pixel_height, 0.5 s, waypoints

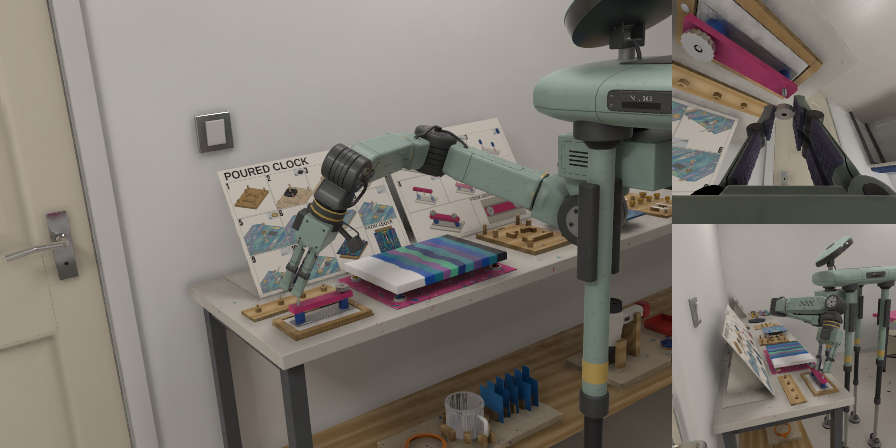R -114 445 1234, -46 88 15, -34 -1 -94, 23. Base. Camera 539, -2 26 96, 100 9 0

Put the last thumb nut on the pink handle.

R296283090501497500494
